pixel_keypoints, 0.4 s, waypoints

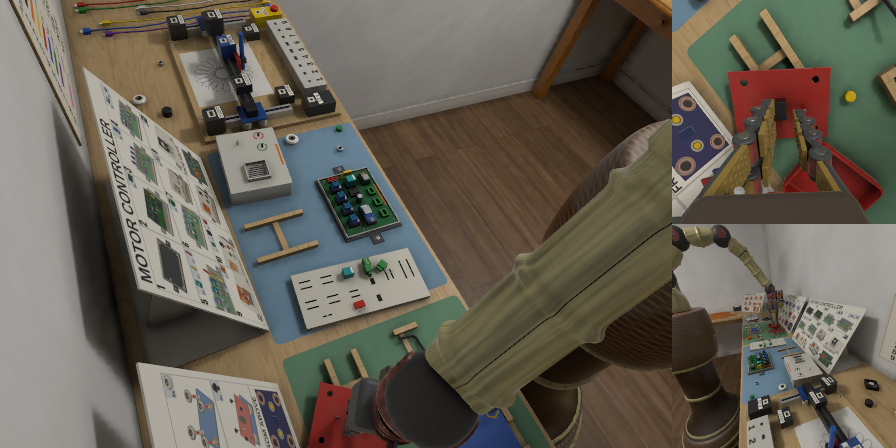R 40 278 655, -16 45 88, 97 24 6, 19. Base. Camera 755, 10 -58 -81

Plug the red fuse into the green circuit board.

R543782536509789529535797529 B500500500
